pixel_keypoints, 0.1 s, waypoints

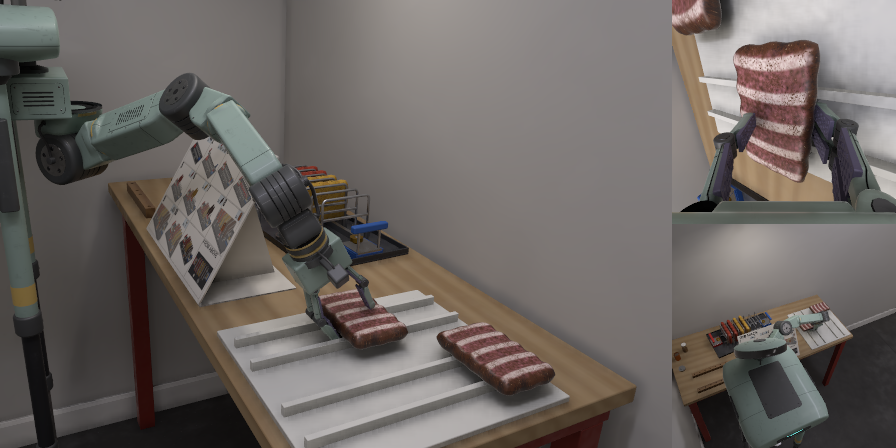R 19 146 984, 40 75 52, -79 57 -23, 67. Base. Camera 505, 5 -94 -34

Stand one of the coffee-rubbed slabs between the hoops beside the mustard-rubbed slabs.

R480553501523617497498648504 B500500500
